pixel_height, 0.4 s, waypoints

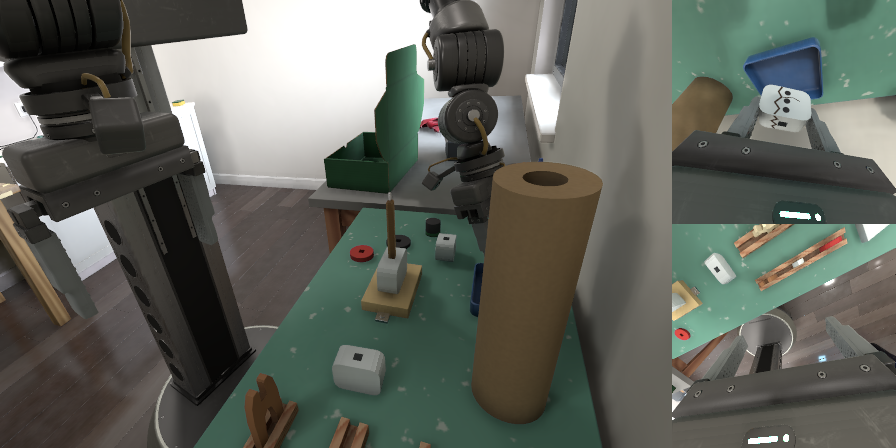R -186 170 276, 0 100 0, -58 0 -82, 110. L 227 330 476, 25 91 -32, 78 0 62, 61. Base. Camera 422, -5 48 88, 99 10 0

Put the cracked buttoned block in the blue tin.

R150261252 L504259074500500499490 B500500500
